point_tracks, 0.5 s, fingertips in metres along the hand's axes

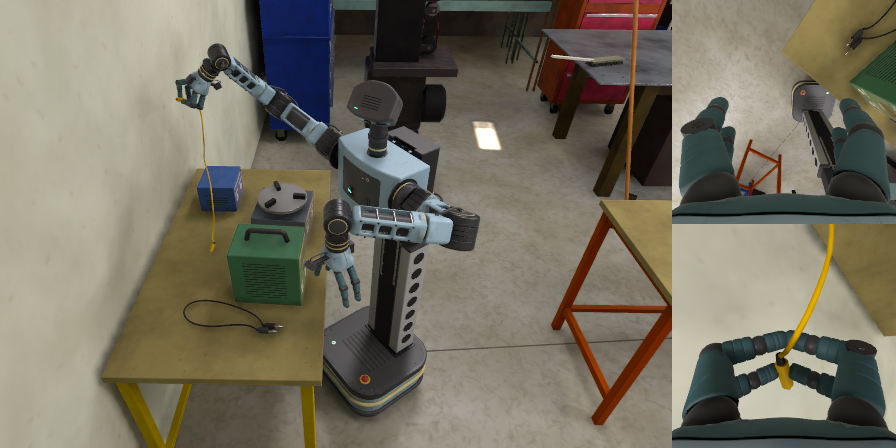R -540 -424 1645, -68 60 42, 53 80 -27, 0, tips 19 -3 109, 19 7 110, -19 11 107, -19 -12 108. L 2 157 1216, 0 78 63, -58 -52 63, 112, tips 19 66 131, 19 -66 131, -19 -66 131, -19 66 131. Base. Camera 1268, 1 -78 -63
0: (201.4, 78.3, 1.594)
1: (181.1, 100.9, 1.648)
2: (183.6, 105.1, 1.642)
3 thumb: (0.019, -0.003, 0.109)
4 index: (0.019, 0.007, 0.110)
5 middle: (-0.019, 0.011, 0.107)
6 ring: (-0.019, -0.012, 0.108)
10: (336.1, 248.9, 1.141)
11: (321.6, 268.4, 1.258)
12: (351.0, 298.4, 1.175)
13 thumb: (0.019, 0.066, 0.131)
14 index: (0.019, -0.066, 0.131)
15 middle: (-0.019, -0.066, 0.131)
16 ring: (-0.019, 0.066, 0.131)
base: (0.000, 0.000, 0.000)

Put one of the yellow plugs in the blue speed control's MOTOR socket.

0: (201.5, 78.2, 1.597)
1: (181.2, 100.7, 1.650)
2: (183.7, 104.9, 1.644)
3 thumb: (0.019, 0.010, 0.097)
4 index: (0.019, -0.013, 0.091)
5 middle: (-0.019, -0.004, 0.095)
6 ring: (-0.019, 0.004, 0.095)
10: (336.0, 248.0, 1.142)
11: (321.5, 267.6, 1.259)
12: (350.8, 297.6, 1.176)
